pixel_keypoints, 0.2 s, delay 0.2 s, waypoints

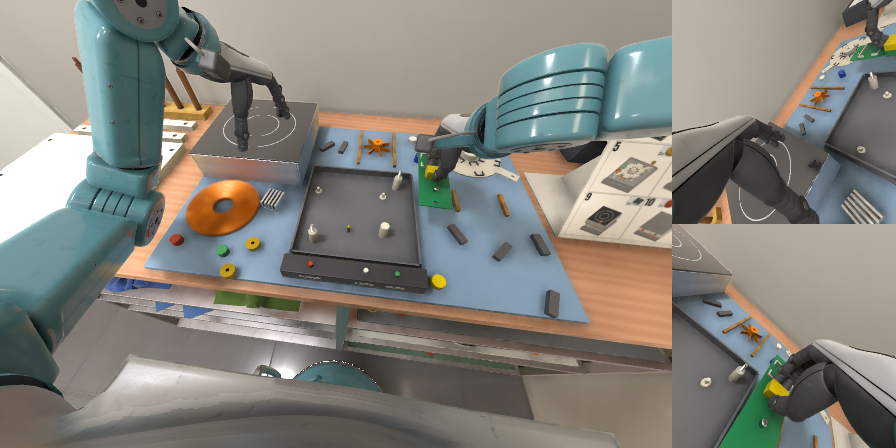R 187 -101 414, 2 47 88, 18 -87 46, 15, tips 15 33 124, 24 63 125, 7 63 125. L -132 -178 411, 0 57 82, -46 73 -51, 96, tips 15 12 123, 24 -106 124, 6 -106 125. Base. Camera 389, 0 -57 -82

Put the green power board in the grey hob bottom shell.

R612325501584421509581409493t502518494i498493497m499492497 L405236499t500500500i500500500m500500500 B500500500
